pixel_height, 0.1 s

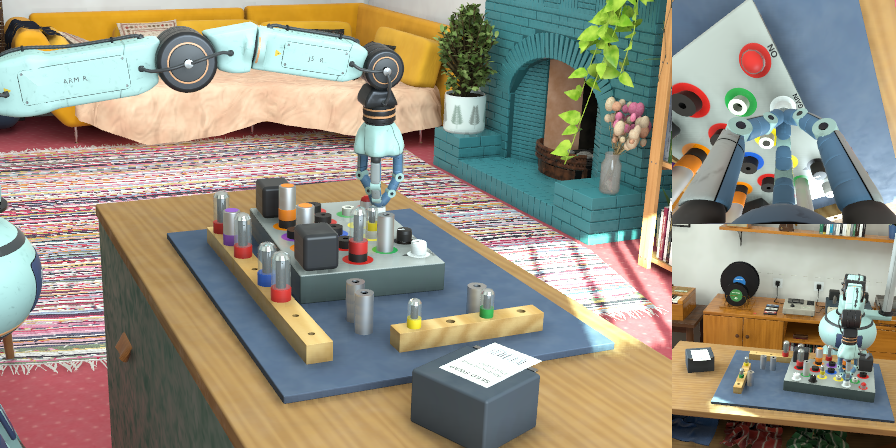R 89 546 1851, 3 100 7, 75 2 -66, 0, tips 0 -8 147, 6 3 147, -6 3 147. Base. Camera 646, 0 31 95, 100 -1 0

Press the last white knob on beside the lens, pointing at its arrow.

R378203088500500501500t500511494i487492490m514492491 B500500500
